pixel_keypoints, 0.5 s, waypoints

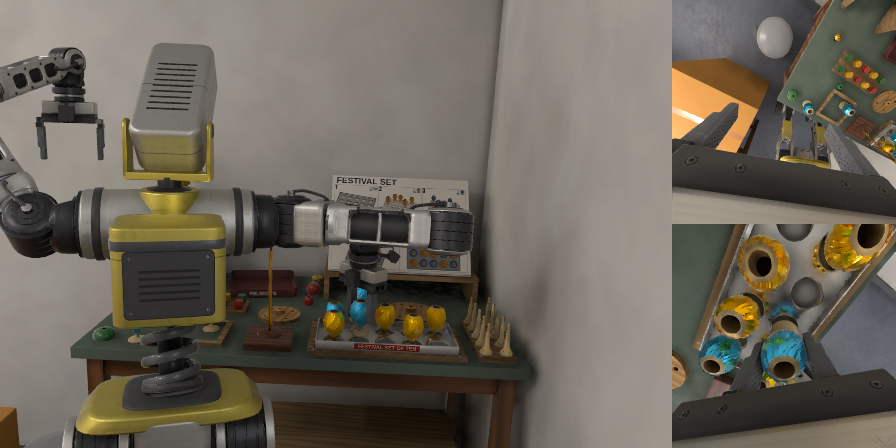R 58 212 1287, -4 98 21, 69 18 -70, 47. L -614 -162 1279, -4 98 20, 97 -2 26, 110. Base. Camera 547, 4 -98 -20

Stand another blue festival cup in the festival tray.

R525575504515642502532654506 L235317500 B500500500
